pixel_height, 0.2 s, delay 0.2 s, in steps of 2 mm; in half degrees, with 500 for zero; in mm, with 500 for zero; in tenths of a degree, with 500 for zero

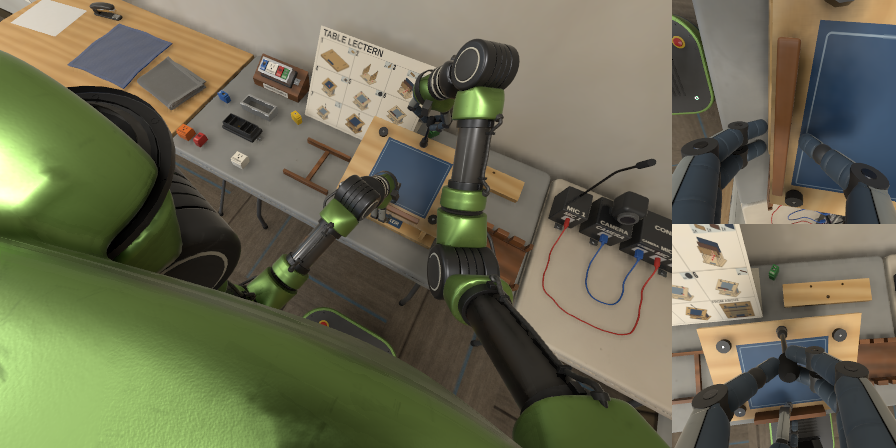R 227 530 513, 23 93 27, 86 -6 -51, 6, tips 0 -11 143, 12 10 145, -12 13 146. L 151 719 376, 32 94 10, 50 -25 83, 31, tips 0 23 145, 12 -25 147, -12 -25 147. Base. Camera 1602, 0 91 41, 100 0 0

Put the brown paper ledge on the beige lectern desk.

R429119536500500500494t500530480i500474486m500473486 L388207438499500501514t500515503i500500500m500500500 B500500500
